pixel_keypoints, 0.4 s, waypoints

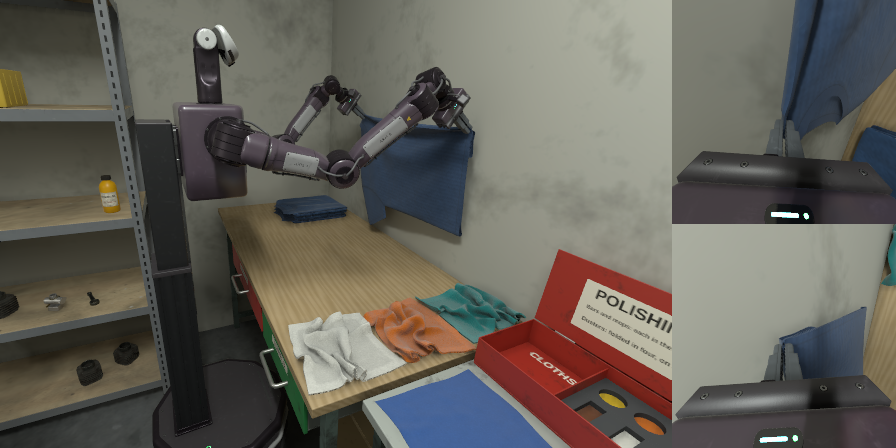R 409 -300 1091, 70 46 55, -56 83 2, 4. L 125 -505 1623, 69 46 55, -57 82 2, 3. Base. Camera 1441, 3 -94 -34

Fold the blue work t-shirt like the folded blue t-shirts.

R611315500633348500630354500 L510310501527335501528333501 B500500500
